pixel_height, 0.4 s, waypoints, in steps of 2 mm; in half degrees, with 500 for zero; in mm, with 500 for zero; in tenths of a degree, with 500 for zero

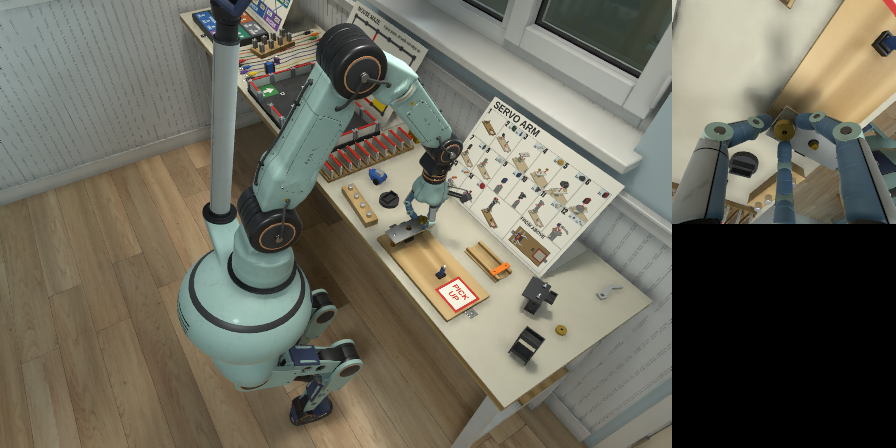R 256 915 833, 0 100 -1, -81 -1 -58, 33, tips 0 -24 147, 22 12 147, -21 13 147. Base. Camera 1734, 1 75 66, 100 -2 0

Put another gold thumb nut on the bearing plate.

R424213418500500500499t500500499i500501500m500499500 B500500500
